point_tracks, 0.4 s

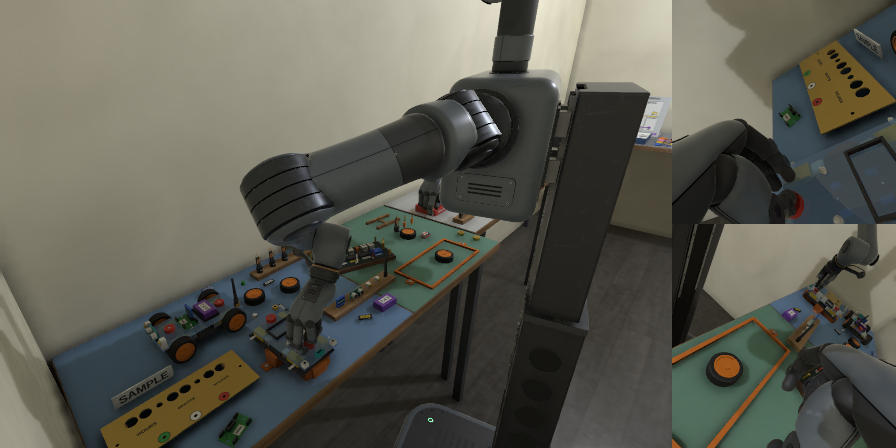R 334 -41 1269, 4 91 42, -59 35 -72, 31, tips 17 14 109, 27 79 110, 6 44 75, -13 40 67. L -65 249 790, 3 90 43, 47 -39 79, 9, tips 17 -41 119, 25 -67 125, 6 -68 125, -13 -40 65. Base. Camera 632, -4 -91 -42
0: (433.9, 178.0, 1.219)
1: (434.2, 208.7, 1.287)
2: (428.3, 213.6, 1.250)
3: (0.017, 0.014, 0.109)
4: (0.027, 0.079, 0.110)
5: (0.006, 0.044, 0.075)
6: (-0.013, 0.040, 0.067)
10: (301.1, 292.6, 0.738)
11: (308.5, 333.9, 0.801)
12: (301.1, 342.6, 0.778)
13: (0.017, -0.041, 0.119)
14: (0.025, -0.067, 0.125)
15: (0.006, -0.068, 0.125)
16: (-0.013, -0.040, 0.065)
base: (0.000, 0.000, 0.000)

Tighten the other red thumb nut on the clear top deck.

0: (433.6, 178.0, 1.220)
1: (433.9, 208.8, 1.288)
2: (427.9, 213.7, 1.251)
3: (0.017, 0.013, 0.109)
4: (0.027, 0.079, 0.111)
10: (303.7, 287.7, 0.740)
11: (308.9, 325.2, 0.815)
12: (305.8, 342.0, 0.769)
13: (0.017, -0.022, 0.124)
14: (0.025, -0.069, 0.125)
15: (0.006, -0.069, 0.125)
16: (-0.013, -0.041, 0.067)
